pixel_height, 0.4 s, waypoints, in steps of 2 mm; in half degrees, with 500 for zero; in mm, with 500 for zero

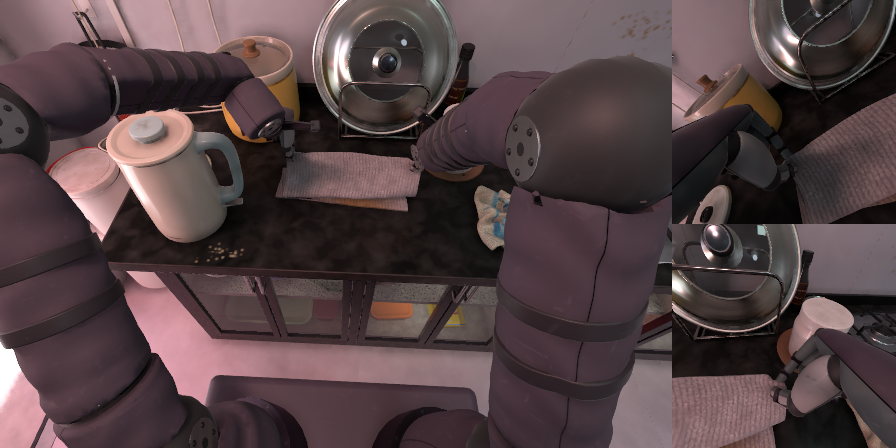R 187 581 590, -39 90 18, 55 8 83, 0, tips 15 32 140, 15 46 141, 7 38 66, -9 37 57, -23 35 52. L -105 575 621, 5 100 8, 0 8 -100, 0, tips 15 -33 140, 15 -48 141, 7 -37 66, -9 -36 58, -23 -35 52. Camera 1466, 0 81 59, 100 0 0

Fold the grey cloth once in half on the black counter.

R416163443500499500500t504542480i509460471m500500500r500499500l500500500 L290151447501499500500t505457478i509542470m500501500r500500500l500501500
